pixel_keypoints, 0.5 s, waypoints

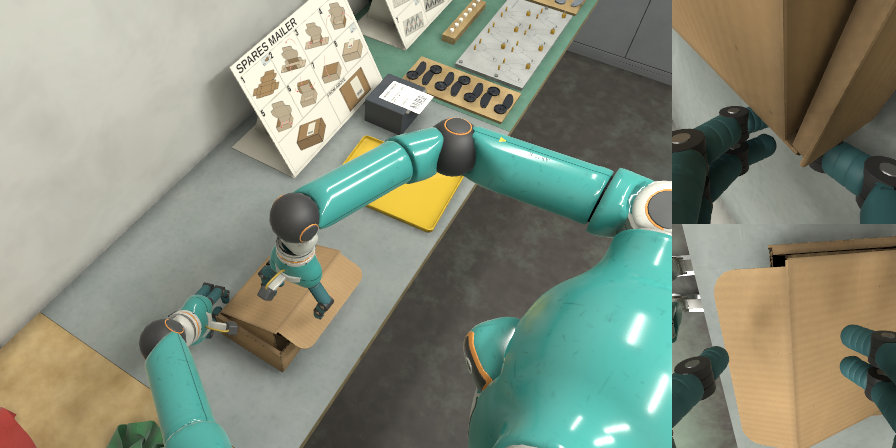R -67 129 1049, -4 59 81, -83 -47 30, 74, tips 0 -46 146, 12 45 147, -12 46 147. L -231 159 1185, 18 -11 98, -17 97 15, 8, tips 0 13 145, 12 -12 146, -12 -12 146. Base. Camera 1881, -1 -61 -79

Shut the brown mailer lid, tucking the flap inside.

R466544470483618479441576472t500500499i500500500m500498500 L357646501382629500383612501t500499500i500500500m500500500 B500500500
